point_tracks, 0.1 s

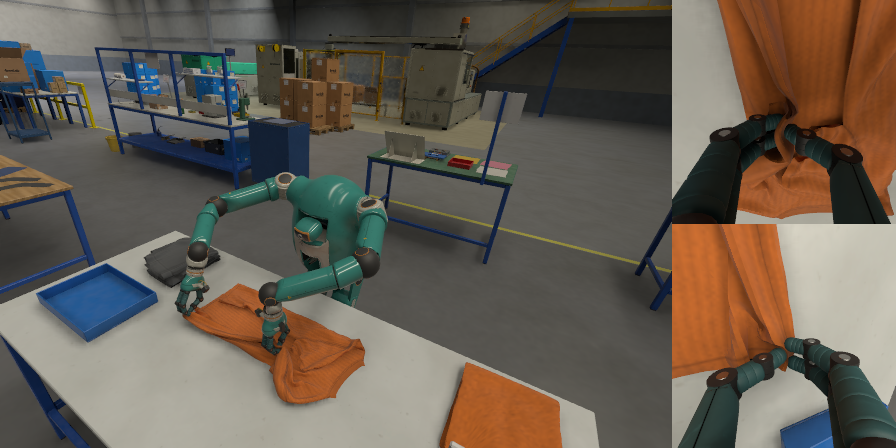R -552 327 1201, -22 96 15, -46 4 -89, 0, tips 0 -6 141, 12 9 144, -12 10 145. L -196 412 1076, 0 86 51, 62 -39 68, 0, tips 0 8 142, 12 -7 144, -12 -8 144. Base. Camera 909, 5 -89 -45
0: (192.5, 280.1, 1.183)
1: (190.1, 309.3, 1.210)
2: (185.4, 310.8, 1.192)
3: (0.000, -0.006, 0.141)
4: (0.012, 0.009, 0.144)
5: (-0.012, 0.010, 0.145)
10: (273.3, 320.3, 1.015)
11: (278.8, 343.6, 1.083)
12: (274.4, 347.5, 1.069)
13: (0.000, 0.008, 0.142)
14: (0.012, -0.007, 0.144)
15: (-0.012, -0.008, 0.144)
base: (0.000, 0.000, 0.000)

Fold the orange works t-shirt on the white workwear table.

0: (192.5, 280.1, 1.182)
1: (190.1, 309.3, 1.210)
2: (185.5, 310.8, 1.192)
3: (0.000, 0.014, 0.129)
4: (0.012, -0.008, 0.136)
5: (-0.012, -0.008, 0.136)
10: (273.3, 321.1, 1.017)
11: (278.9, 344.4, 1.084)
12: (274.4, 348.3, 1.071)
13: (0.000, -0.013, 0.129)
14: (0.012, 0.010, 0.135)
15: (-0.012, 0.010, 0.135)
